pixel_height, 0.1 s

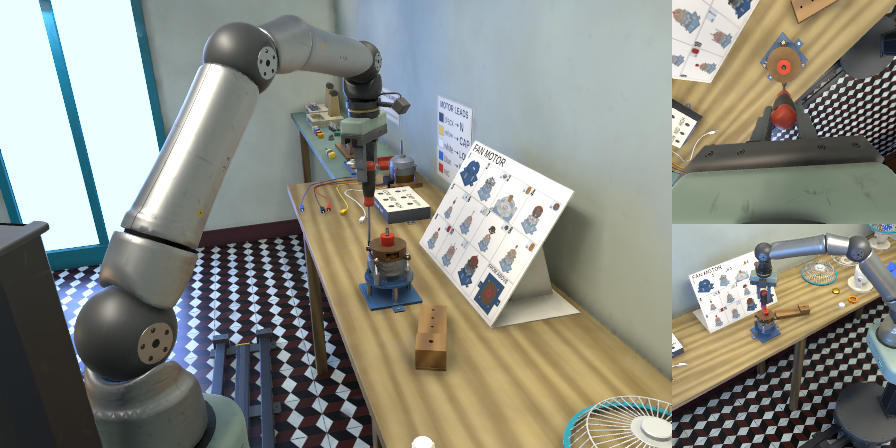R 42 335 1091, 0 100 1, -52 0 -85, 31. Base. Camera 610, -2 38 93, 100 7 0

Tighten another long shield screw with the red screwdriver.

R365173273499554500491 B500500500
